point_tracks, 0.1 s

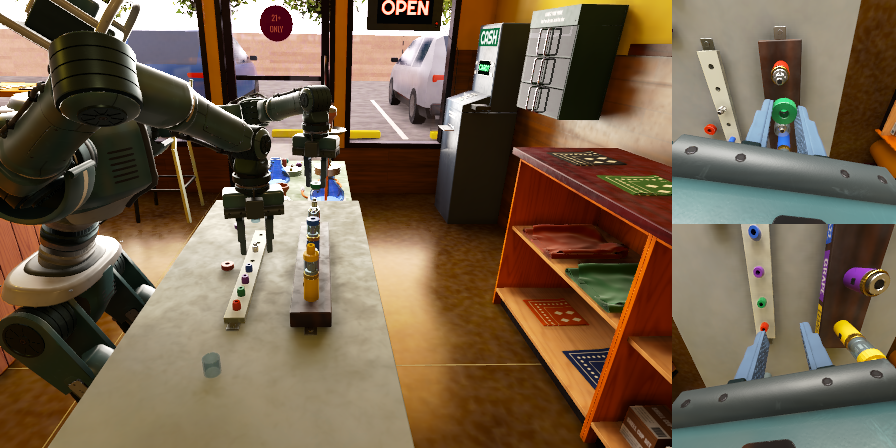R -158 45 830, -2 92 40, 97 -8 23, 40. L -51 -108 1078, -1 92 40, 97 11 -21, 28. Base. Camera 506, 2 -92 -40
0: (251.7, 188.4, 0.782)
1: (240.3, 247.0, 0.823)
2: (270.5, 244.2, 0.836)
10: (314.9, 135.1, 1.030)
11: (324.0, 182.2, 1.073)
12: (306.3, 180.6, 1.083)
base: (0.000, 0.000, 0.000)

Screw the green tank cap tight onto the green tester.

0: (251.7, 188.4, 0.782)
1: (240.2, 247.0, 0.823)
2: (270.5, 244.2, 0.836)
10: (313.4, 138.3, 0.989)
11: (321.2, 186.6, 1.036)
12: (306.1, 185.9, 1.039)
